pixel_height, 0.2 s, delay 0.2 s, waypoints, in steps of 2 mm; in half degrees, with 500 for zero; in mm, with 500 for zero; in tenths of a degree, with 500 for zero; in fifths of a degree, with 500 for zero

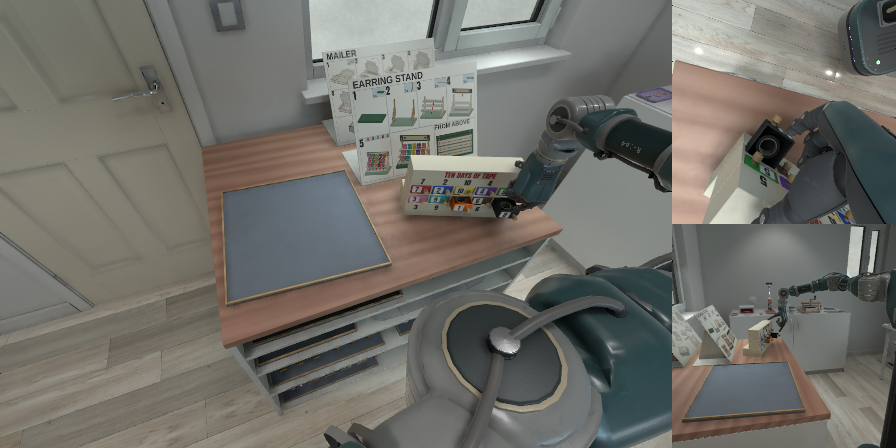R 435 468 541, 3 70 71, -3 72 -70, 64, tips 15 -7 124, 15 101 125, 7 43 74, -10 40 66, -22 39 59. Base. Head -50 48. Camera 1426, 0 74 67, 100 0 0

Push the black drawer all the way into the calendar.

R516189474500500500499t500500500i500500501m500501499r500500500l501500499 B500500500 E502500
